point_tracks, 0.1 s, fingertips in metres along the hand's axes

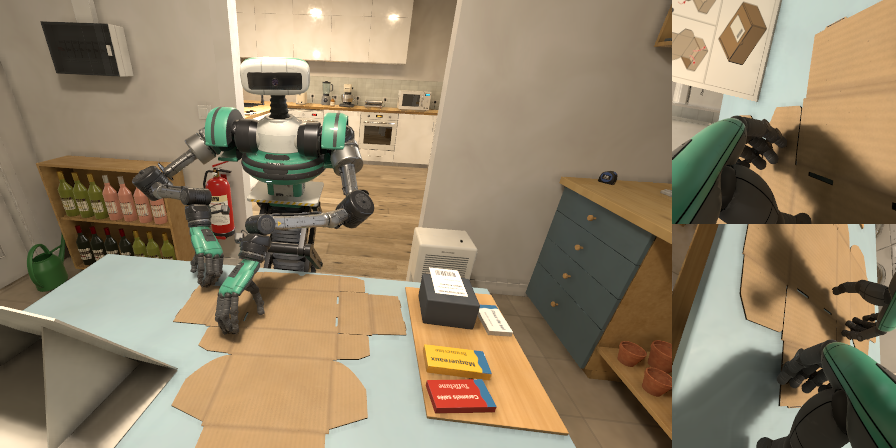R -376 145 872, -39 90 19, 80 43 -42, 59, tips 15 8 125, 22 80 125, 4 85 125, -12 86 122, -28 88 109. L -212 221 726, 28 94 19, 71 -34 62, 68, tips 15 -9 125, 23 -97 124, 4 -86 125, -12 -86 122, -27 -88 109. Base. Camera 1341, 4 -90 -43
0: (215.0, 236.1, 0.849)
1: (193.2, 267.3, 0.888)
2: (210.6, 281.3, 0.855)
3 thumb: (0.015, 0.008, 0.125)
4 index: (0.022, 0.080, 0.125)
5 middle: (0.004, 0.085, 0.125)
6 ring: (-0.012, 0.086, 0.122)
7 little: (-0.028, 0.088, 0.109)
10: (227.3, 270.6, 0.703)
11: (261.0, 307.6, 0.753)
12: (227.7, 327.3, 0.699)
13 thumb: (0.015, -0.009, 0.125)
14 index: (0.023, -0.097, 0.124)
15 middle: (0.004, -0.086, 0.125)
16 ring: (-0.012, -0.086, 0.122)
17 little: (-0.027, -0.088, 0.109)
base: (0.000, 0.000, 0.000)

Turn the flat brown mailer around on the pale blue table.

0: (208.8, 241.7, 0.836)
1: (187.0, 271.8, 0.879)
2: (202.9, 287.0, 0.845)
4 index: (0.022, 0.078, 0.125)
5 middle: (0.004, 0.086, 0.125)
7 little: (-0.028, 0.089, 0.109)
10: (248.9, 267.9, 0.734)
11: (279.0, 304.5, 0.778)
12: (253.0, 319.7, 0.740)
13 thumb: (0.015, -0.008, 0.125)
14 index: (0.026, -0.084, 0.126)
15 middle: (0.004, -0.085, 0.125)
